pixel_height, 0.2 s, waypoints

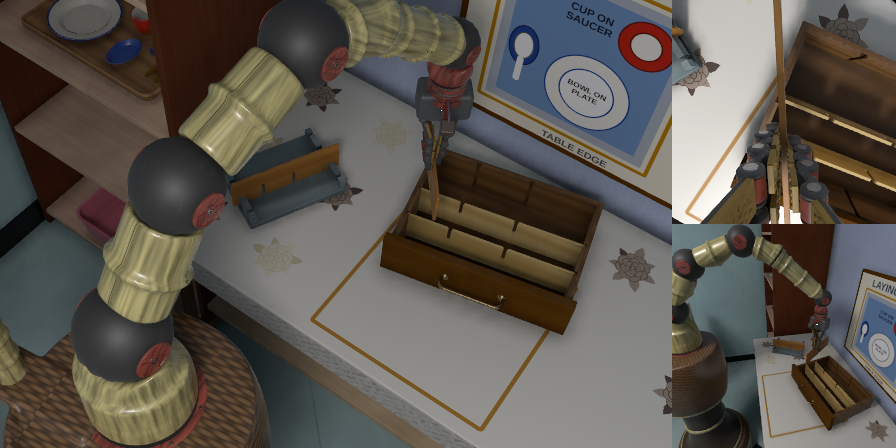R 216 1264 1077, 0 100 2, 100 0 2, 4. Base. Camera 1471, 2 81 59, 100 -3 0

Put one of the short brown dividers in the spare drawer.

R445162205500519499496 B500500500
